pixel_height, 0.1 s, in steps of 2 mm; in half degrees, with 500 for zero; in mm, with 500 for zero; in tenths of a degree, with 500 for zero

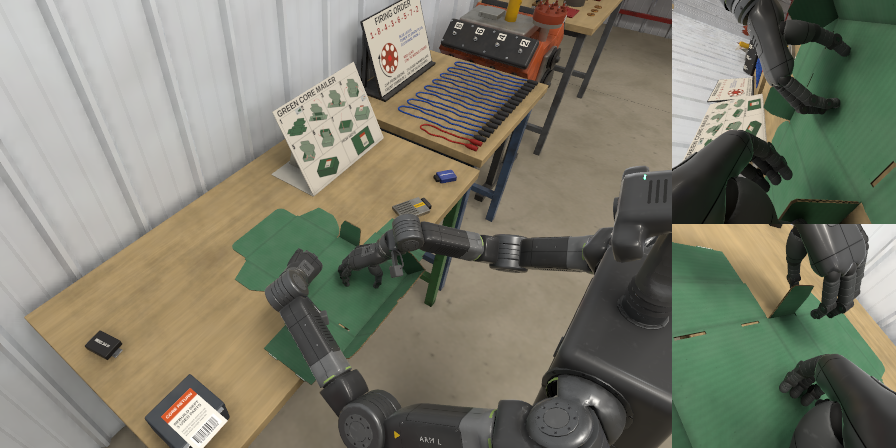R 67 977 748, 1 100 0, -99 1 16, 63, tips 15 9 124, 21 86 125, 4 89 126, -12 85 122, -27 85 110. L -94 925 729, -33 83 45, -62 17 -77, 42, tips 15 -15 125, 21 -70 125, 4 -73 125, -12 -71 122, -28 -73 109. Base. Camera 1796, 0 71 71, 100 0 0

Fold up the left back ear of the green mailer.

R357280407500494500502t500499500i500499500m500502500r500500500l499504499 L296282433487499510496t500501500i500505500m500510501r500505500l500505500 B500500500
